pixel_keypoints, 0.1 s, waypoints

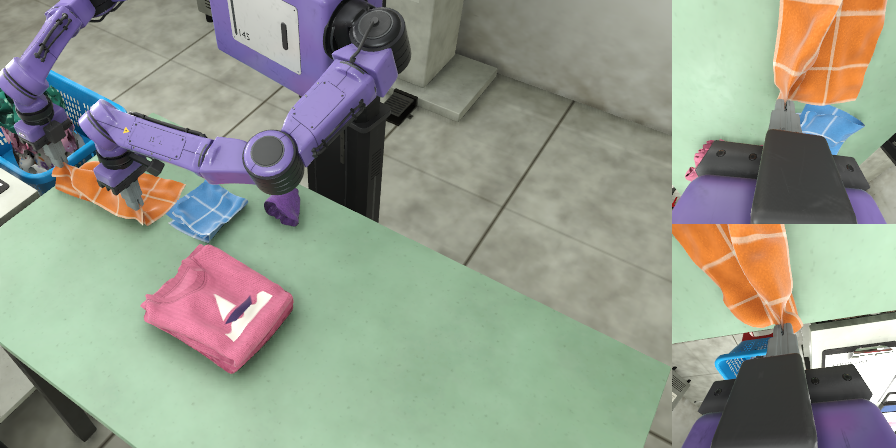R -611 -142 1371, 0 65 76, -54 64 -54, 2. L -422 -47 1302, 0 65 76, 54 -64 54, 2. Base. Camera 1835, 0 -65 -76

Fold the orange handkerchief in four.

R203339499227399498221406501 L284403500302461499296469501 B495500500
